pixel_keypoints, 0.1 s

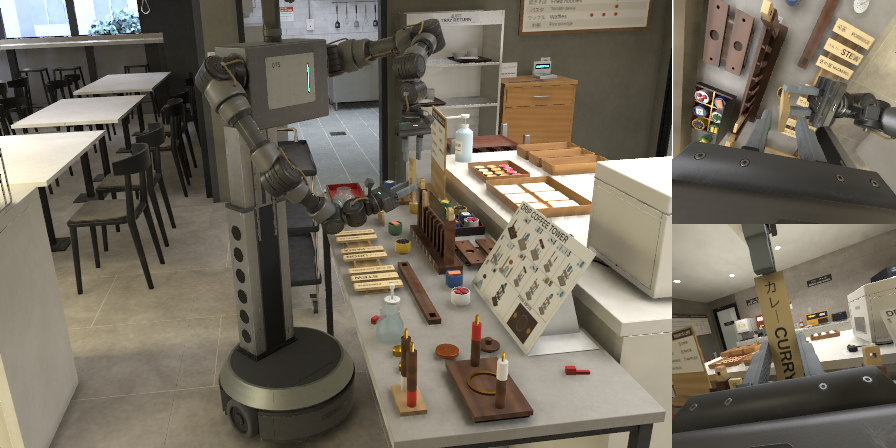R 246 -127 2042, 89 -43 14, 30 32 -90, 35. L 249 -220 2009, 4 94 35, -95 14 -27, 34. Base. Camera 855, -3 -94 -35

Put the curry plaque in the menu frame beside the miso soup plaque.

R541465500570439498575445502 L575353503567408503582406503 B500500500
